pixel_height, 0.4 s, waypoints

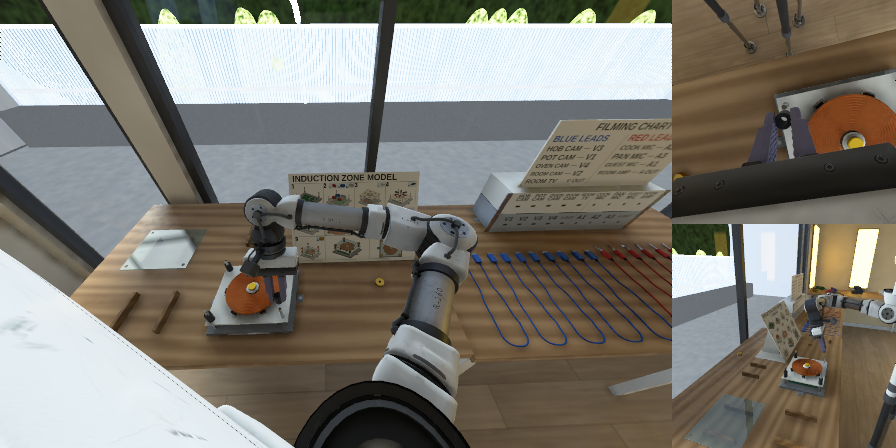R -141 495 279, 2 94 -34, -100 1 -4, 17. Base. Camera 629, 0 68 73, 100 0 0

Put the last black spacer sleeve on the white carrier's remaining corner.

R277299128500500501483 B501500500
